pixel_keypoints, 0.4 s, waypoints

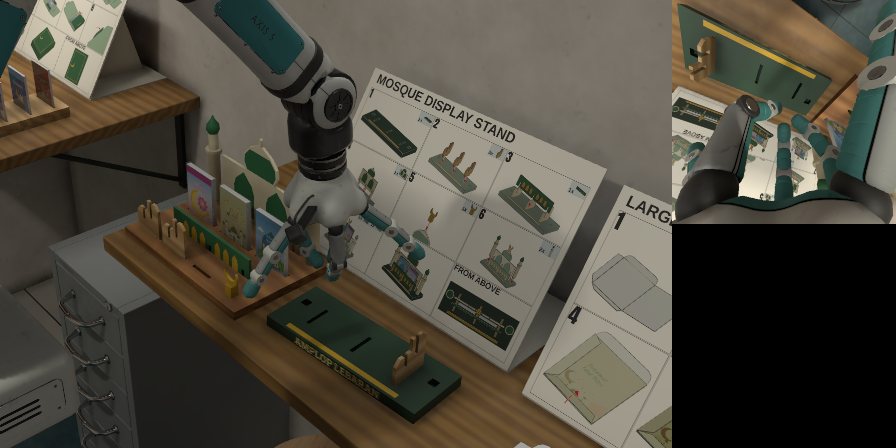R -10 52 1170, 4 81 59, -29 -56 78, 19, tips 0 -17 147, 113 -37 129, 11 14 147, -11 14 147, -112 -37 129. Base. Camera 811, 4 -84 -54

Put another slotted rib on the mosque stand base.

R415406560422531551429505554t500499499i500500500m500500500r499501500l501500501 B500500500
